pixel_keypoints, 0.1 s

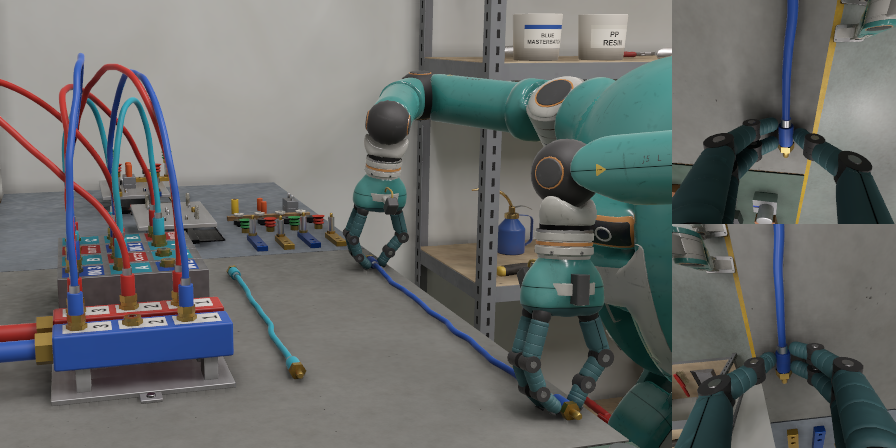R 63 57 1579, -9 94 32, -96 0 -27, 14, tips 0 -17 145, 12 14 147, -12 14 147. L 236 181 983, -2 100 5, 96 0 27, 15, tips 0 18 145, 12 -15 147, -12 -13 147. Base. Camera 395, 0 -98 -20

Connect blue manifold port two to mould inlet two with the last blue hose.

R542452500540553499529553501t500499500i500495500m500495500 L723598501728765499711767503t500498500i500506500m500505500 B500500500
